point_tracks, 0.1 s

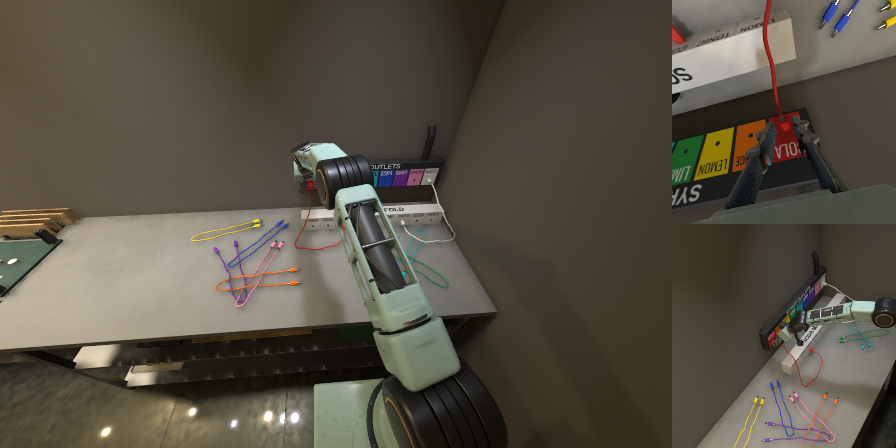R -114 -177 993, -4 16 99, -100 6 -5, 30. Base. Head -4 44. Camera 756, 0 -72 -69
0: (307.2, 172.9, 0.875)
1: (314.9, 182.8, 0.994)
2: (303.7, 183.4, 0.992)
base: (0.000, 0.000, 0.000)
head: (-0.069, 0.767)

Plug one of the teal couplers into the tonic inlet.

0: (311.9, 172.2, 0.842)
1: (317.3, 182.6, 0.963)
2: (305.8, 183.9, 0.956)
head: (-0.066, 0.769)
